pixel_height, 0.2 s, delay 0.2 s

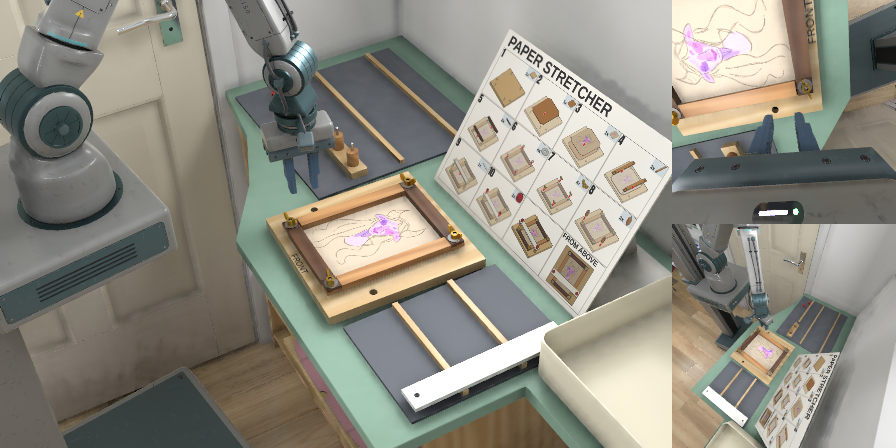R -120 971 1265, 0 100 0, -95 0 -30, 27. Base. Camera 1065, -4 64 76, 100 7 0

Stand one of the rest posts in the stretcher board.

R335147095499488500511 B500500500
